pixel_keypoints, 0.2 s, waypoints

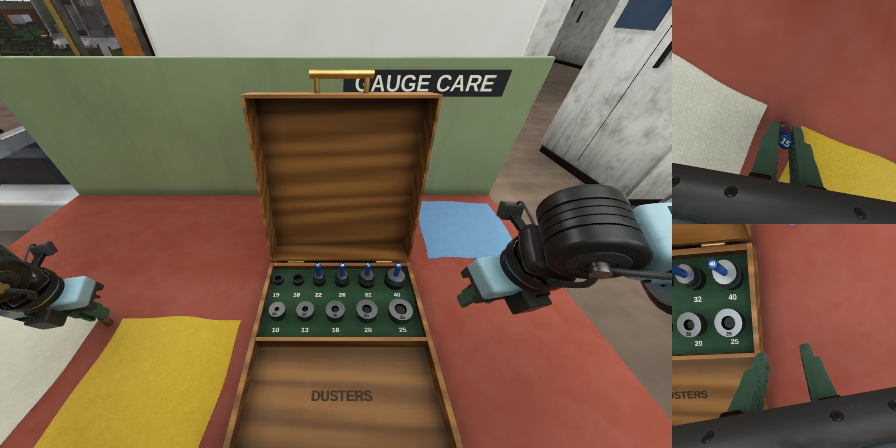R 235 123 415, -4 55 83, 99 -12 12, 34. L -489 183 507, -5 57 82, 98 -14 16, 12. Base. Head 0 41. Camera 518, 0 -75 -66

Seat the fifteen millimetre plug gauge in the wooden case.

R687565500 L201595474262625478251627482 B499500500
